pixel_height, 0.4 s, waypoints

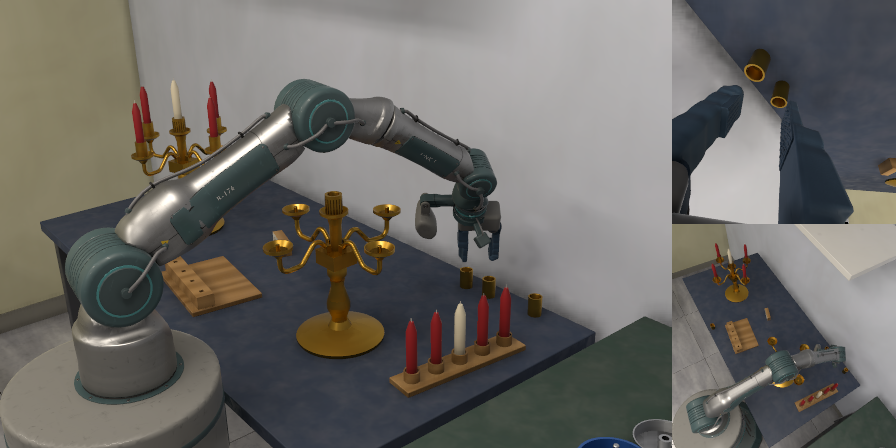R 248 732 1552, 4 88 47, -100 0 8, 45. Base. Camera 841, -2 39 92, 100 5 0

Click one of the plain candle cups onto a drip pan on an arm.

R457262064500500499500
